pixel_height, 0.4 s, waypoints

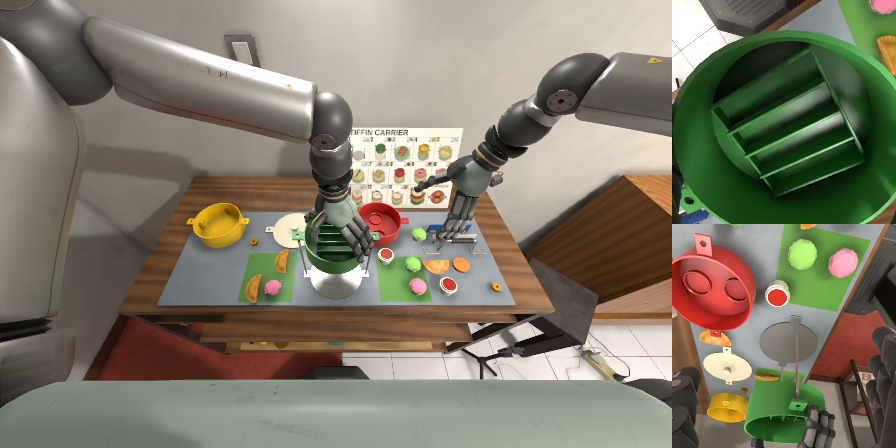R 240 422 374, -38 92 -4, 25 7 -97, 126, tips 0 -75 145, 23 74 147, 0 74 147, -23 74 147. L 2 471 325, 4 100 -3, -82 5 57, 126, tips 0 91 134, 23 -82 142, 0 -85 140, -23 -81 142. Base. Head 0 52. Camera 700, 0 79 61, 100 0 0

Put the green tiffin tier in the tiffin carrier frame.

R432208278500500500500i500500500m500500500r500500500 L336238220t500479510i500513506m500515506r500513506 B500500500 E501500
